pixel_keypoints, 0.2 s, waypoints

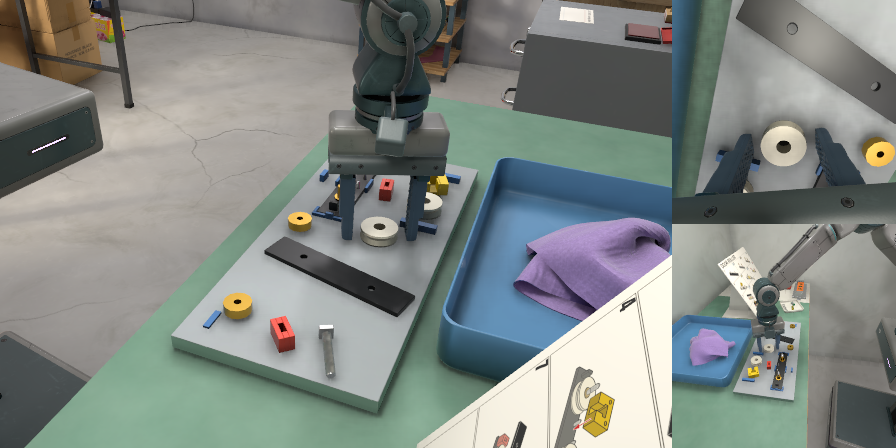R 45 3 667, -3 83 55, -100 -2 -4, 56. Camera 394, 3 -84 -55

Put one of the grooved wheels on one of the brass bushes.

R551345499565503499520502500
